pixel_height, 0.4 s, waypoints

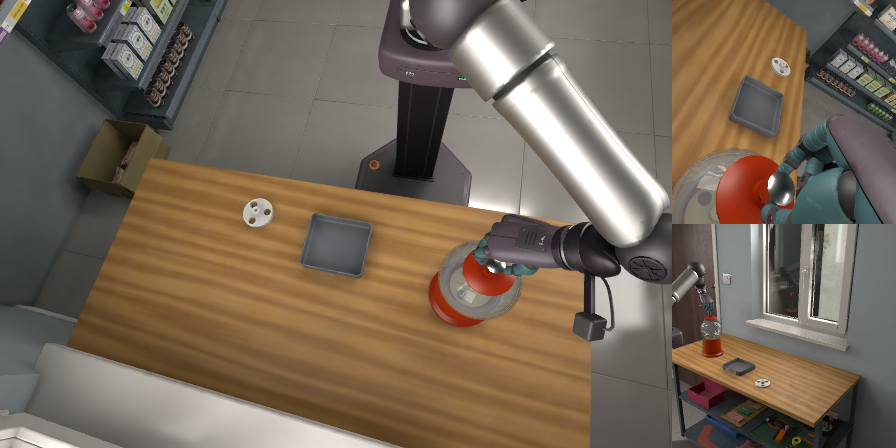R 186 620 144, 0 100 -1, -89 0 45, 15, tips 15 26 125, 15 67 125, 6 43 74, -10 40 66, -21 39 59. Base. Camera 939, -13 93 35, 99 14 0

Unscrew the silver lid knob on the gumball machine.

R494264319500441500486t502517496i502485496m500500495r500500495l501500496 B500500500
